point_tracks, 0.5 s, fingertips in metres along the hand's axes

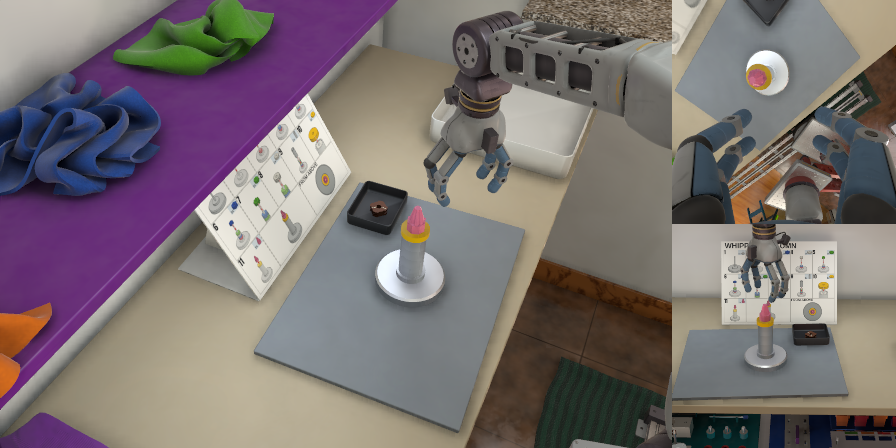R 208 -64 1044, 0 71 70, 93 -25 25, 70, tips 18 -43 147, 18 43 147, -18 43 147, -18 -44 147. Base. Camera 1821, -1 -71 -71
0: (474.2, 122.8, 0.960)
1: (438.3, 190.0, 1.033)
2: (487.5, 176.9, 1.056)
3 thumb: (0.018, -0.043, 0.147)
4 index: (0.018, 0.043, 0.147)
5 middle: (-0.018, 0.043, 0.147)
6 ring: (-0.018, -0.044, 0.147)
base: (0.000, 0.000, 0.000)

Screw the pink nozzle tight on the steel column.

0: (484.8, 122.9, 0.953)
1: (448.3, 190.8, 1.026)
2: (497.7, 177.6, 1.048)
6 ring: (-0.018, -0.043, 0.147)
